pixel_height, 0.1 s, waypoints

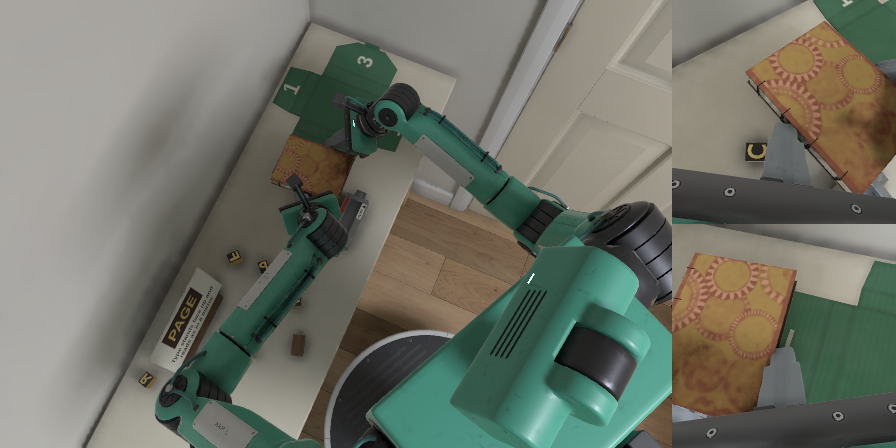R -10 1347 610, -61 79 -2, -4 -1 100, 0. L -75 1344 489, -25 75 61, 93 2 35, 0. Base. Camera 1419, 0 95 30, 100 0 0

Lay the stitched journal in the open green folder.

R340115071498505500500 L313161076502495500500 B500501500
